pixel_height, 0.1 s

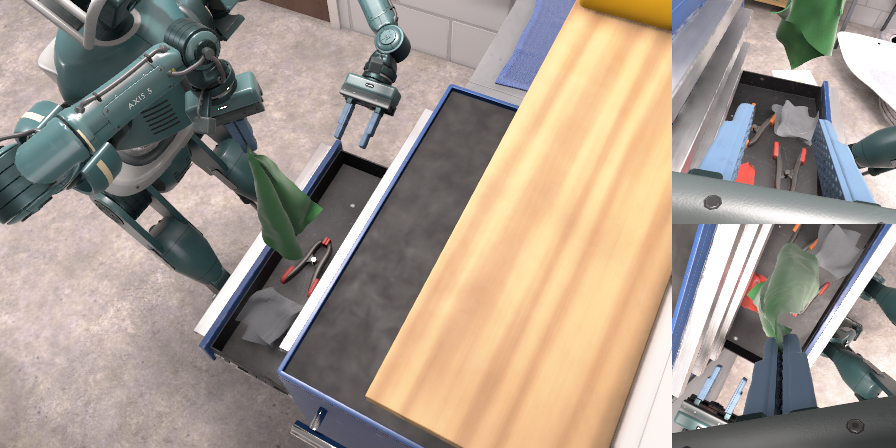R -243 830 648, 15 98 -9, -97 14 -18, 2. L -90 1039 806, -45 39 -81, -87 2 49, 46. Base. Camera 1417, -10 86 50, 99 12 0

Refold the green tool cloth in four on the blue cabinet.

R247143590498487501498 L349136381498501501500 B500500500
